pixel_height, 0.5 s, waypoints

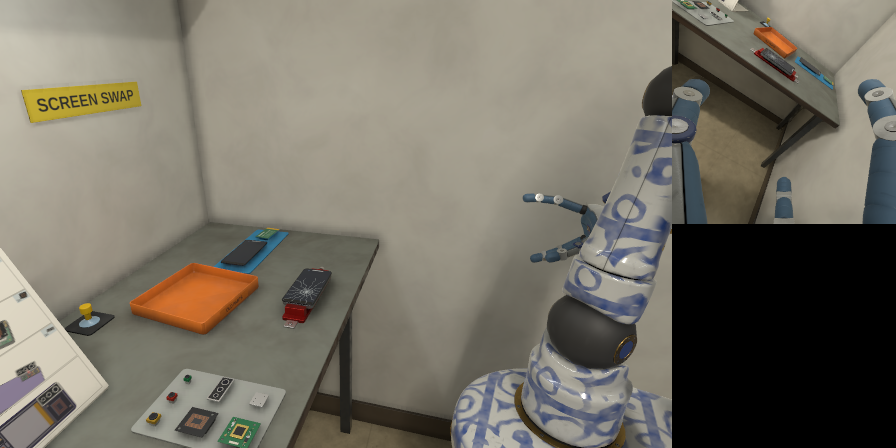R 404 337 740, -95 26 15, 15 -3 99, 142, tips 0 -82 147, 71 41 147, -71 41 147. Base. Camera 505, -1 38 93, 100 1 0

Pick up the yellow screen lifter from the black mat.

R541226191500500500473t500516500i484491500m516491500
